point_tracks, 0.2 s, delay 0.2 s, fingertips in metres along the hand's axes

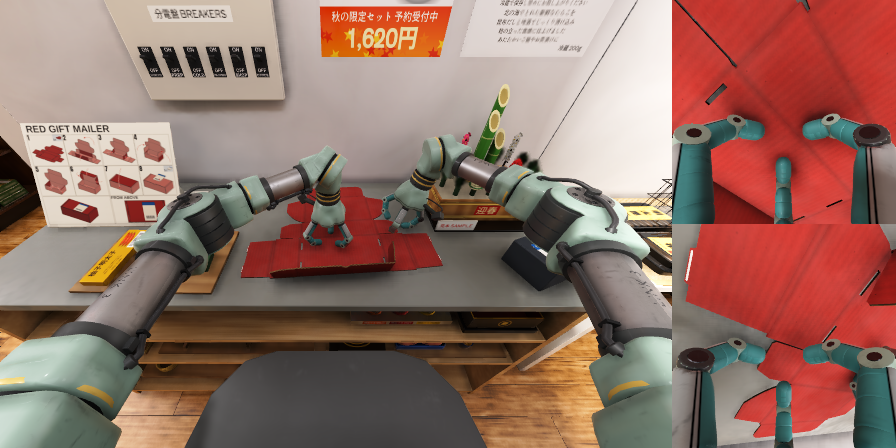R 173 4 706, -31 72 62, -95 -19 -25, 45, tips 0 -31 133, 27 15 133, -27 15 133. L -19 48 686, 0 74 67, 9 -67 74, 45, tips 0 31 133, 27 -16 133, -26 -16 132. Base. Head 0 42. Camera 498, 0 -74 -67
0: (412.9, 192.3, 0.631)
1: (402.0, 226.3, 0.714)
2: (382.7, 222.3, 0.697)
3 thumb: (0.000, -0.031, 0.133)
4 index: (0.027, 0.015, 0.133)
5 middle: (-0.027, 0.015, 0.133)
10: (327.5, 207.4, 0.605)
11: (329.7, 231.7, 0.710)
12: (327.2, 247.9, 0.662)
13 thumb: (0.000, 0.031, 0.133)
14 index: (0.027, -0.016, 0.133)
15 middle: (-0.026, -0.016, 0.132)
base: (0.000, 0.000, 0.000)
head: (-0.002, 0.731)

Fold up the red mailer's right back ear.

0: (410.6, 195.9, 0.640)
1: (400.8, 229.2, 0.723)
2: (381.4, 225.5, 0.707)
10: (327.5, 211.9, 0.614)
11: (329.7, 235.1, 0.720)
12: (327.1, 252.0, 0.670)
13 thumb: (0.000, 0.032, 0.133)
14 index: (0.025, -0.013, 0.136)
15 middle: (-0.029, -0.020, 0.135)
